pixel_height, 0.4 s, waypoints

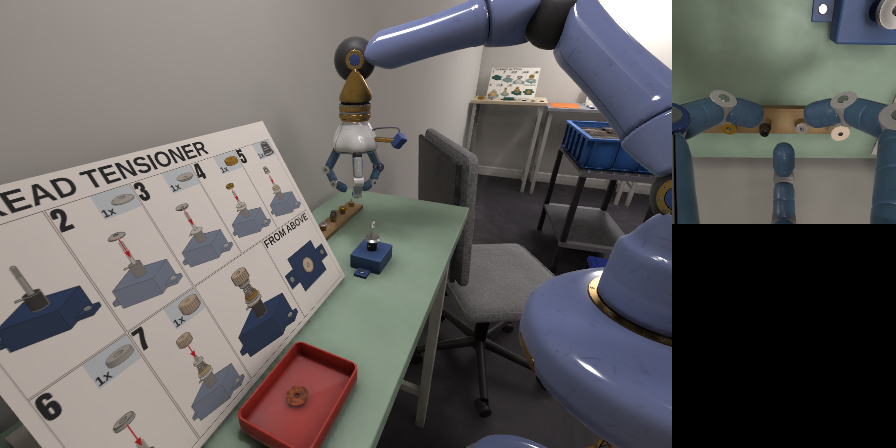R 36 255 671, 1 100 -1, -83 0 -55, 34, tips 0 -25 132, 22 12 133, -22 13 133. Base. Camera 357, -1 44 90, 100 1 0

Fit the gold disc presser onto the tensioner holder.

R343194066501500500499t500500500i500500500m500500500 B500500500
